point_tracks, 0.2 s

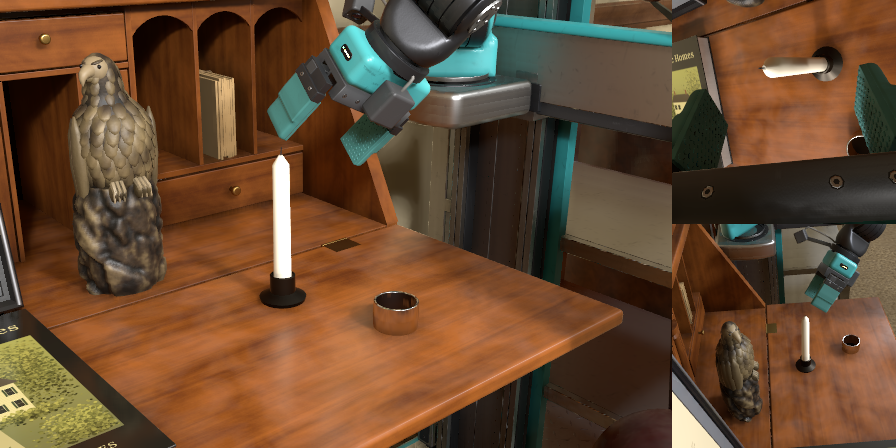R -14 -91 805, -64 62 45, 67 18 72, 94. Camera 375, 1 -94 -34
0: (404.0, 42.6, 0.751)
1: (279.3, 114.9, 0.764)
2: (359.1, 145.2, 0.845)

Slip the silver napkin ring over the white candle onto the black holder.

0: (427.0, 65.2, 0.752)
1: (300.5, 135.2, 0.753)
2: (366.2, 157.8, 0.846)
